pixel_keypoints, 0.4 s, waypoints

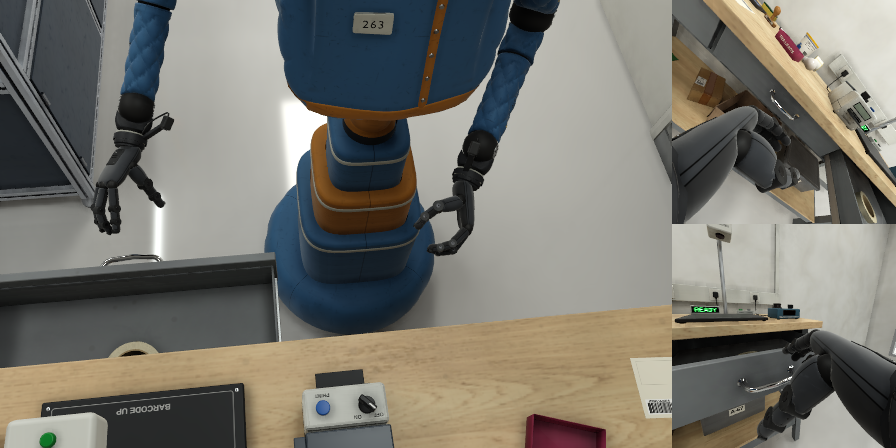R -404 -20 1219, 28 90 34, -59 44 -68, 96, tips 17 -13 122, 29 106 123, 6 107 125, -18 107 121. L 186 23 1220, -87 49 -6, -50 -86 11, 36, tips 17 -21 124, 26 -73 125, 6 -74 125, -15 -74 121. Camera 1208, 5 -45 -89

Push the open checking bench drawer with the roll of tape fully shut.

R283409509323466525286509522 L641504513593541489604570506t500499500i500502500m500503500r500502500
